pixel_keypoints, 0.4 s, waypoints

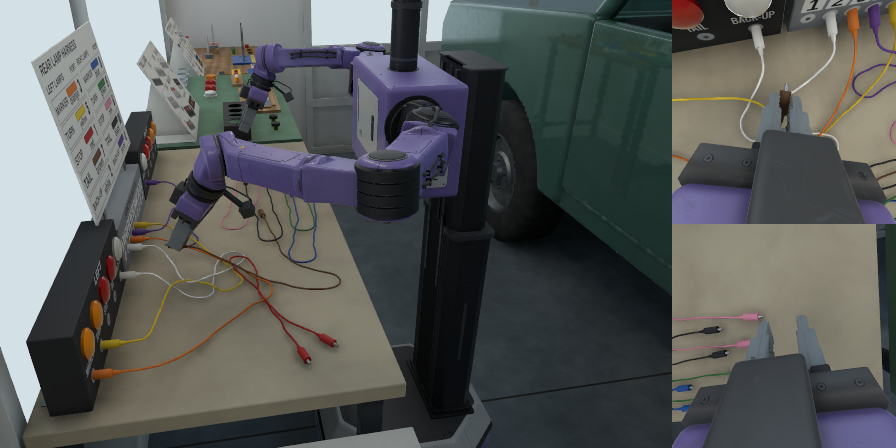R -269 -289 1655, -42 84 34, -18 -45 87, 30. L -305 31 1090, -49 72 48, 18 -46 87, 12. Base. Camera 626, 0 -89 -46

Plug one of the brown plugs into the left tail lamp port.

R423296500 L342495461316570442314578450 B500500500
